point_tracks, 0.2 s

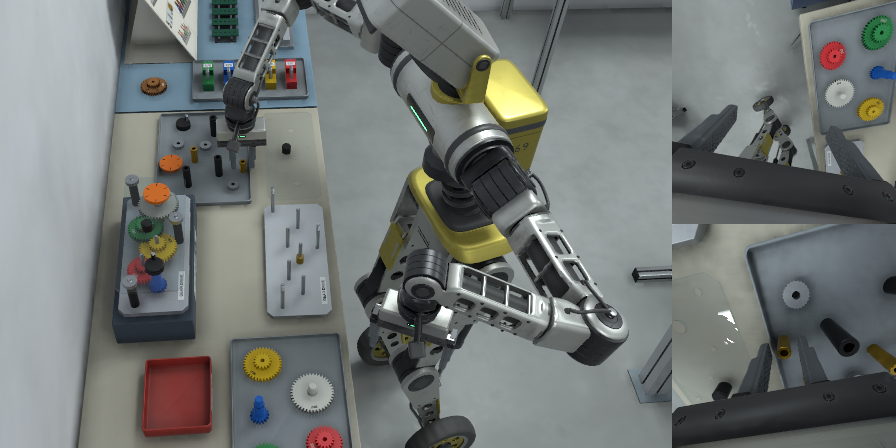R -220 -145 1932, -5 65 76, -99 5 -11, 32. L 122 211 1370, -5 65 76, -94 -28 18, 110. Base. Camera 2261, 5 -65 -76
0: (240.0, 123.7, 1.841)
1: (253.0, 161.0, 1.935)
2: (230.9, 162.0, 1.929)
10: (416.8, 307.6, 1.280)
11: (370.7, 337.0, 1.382)
12: (445.2, 360.8, 1.359)
base: (0.000, 0.000, 0.000)

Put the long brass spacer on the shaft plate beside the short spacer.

0: (240.1, 124.3, 1.843)
1: (253.0, 161.6, 1.936)
2: (231.0, 162.6, 1.931)
